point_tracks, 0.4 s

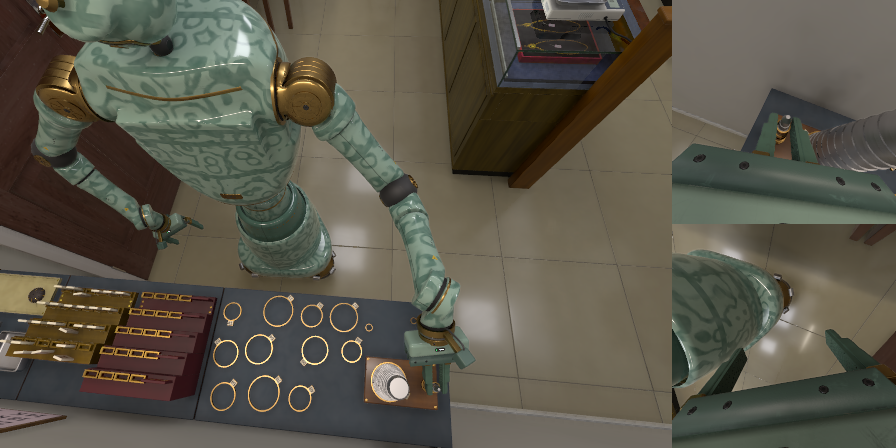R -591 40 1213, 27 31 91, -86 51 9, 110. L 202 327 613, 10 96 27, -100 10 0, 19. Base. Camera 1650, -4 -40 -92
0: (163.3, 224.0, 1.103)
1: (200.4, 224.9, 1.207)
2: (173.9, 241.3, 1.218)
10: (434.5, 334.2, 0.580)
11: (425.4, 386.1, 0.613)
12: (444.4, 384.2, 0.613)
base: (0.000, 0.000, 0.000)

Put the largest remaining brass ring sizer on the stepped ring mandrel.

0: (163.3, 224.0, 1.103)
1: (200.4, 224.8, 1.207)
2: (173.9, 241.3, 1.218)
10: (435.3, 334.5, 0.576)
11: (427.4, 386.4, 0.609)
12: (443.6, 384.8, 0.609)
